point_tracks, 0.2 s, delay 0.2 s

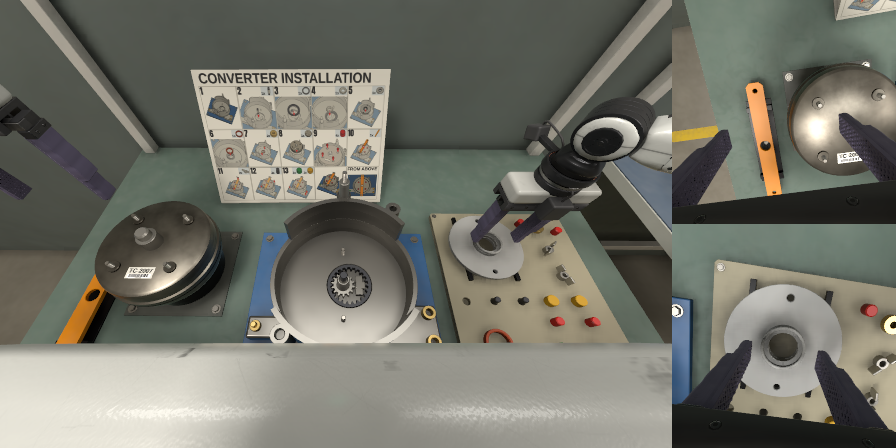R 340 23 525, 0 54 84, 100 0 0, 76. L -436 -55 393, 0 54 84, 100 0 -1, 128. Base. Head 0 57. Camera 515, 0 -54 -84
0: (534.4, 198.7, 0.425)
1: (473.5, 234.0, 0.526)
2: (518.8, 234.2, 0.525)
10: (-35.9, 121.4, 0.292)
11: (106.1, 188.6, 0.393)
12: (13.2, 188.3, 0.394)
base: (0.000, 0.000, 0.000)
head: (-0.002, 1.000)

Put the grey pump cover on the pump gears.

0: (530.3, 202.4, 0.433)
1: (471.1, 236.3, 0.534)
2: (515.7, 236.5, 0.533)
10: (-35.7, 121.5, 0.292)
11: (106.1, 188.7, 0.393)
12: (13.3, 188.4, 0.394)
head: (0.000, 0.999)
